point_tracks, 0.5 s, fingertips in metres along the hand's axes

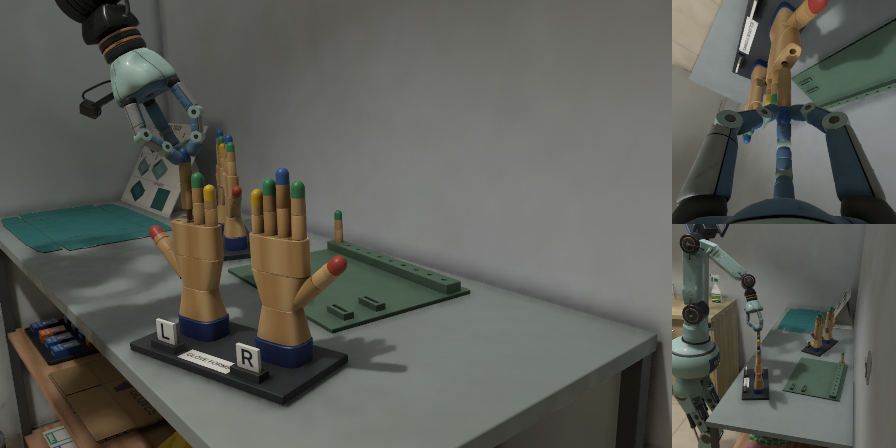R -218 -102 860, 47 87 14, 52 -40 75, 11, tips 0 -14 146, 11 8 145, -11 7 145. Base. Camera 372, -3 -97 -22
0: (138.4, 74.5, 0.843)
1: (174.0, 154.5, 0.848)
2: (189.6, 147.6, 0.872)
3 thumb: (0.000, -0.014, 0.146)
4 index: (0.011, 0.008, 0.145)
5 middle: (-0.011, 0.007, 0.145)
base: (0.000, 0.000, 0.000)

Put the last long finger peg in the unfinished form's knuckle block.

0: (139.8, 84.1, 0.845)
1: (173.8, 164.4, 0.849)
2: (192.0, 156.0, 0.877)
3 thumb: (-0.001, 0.011, 0.130)
4 index: (-0.018, -0.011, 0.122)
5 middle: (0.015, -0.009, 0.125)
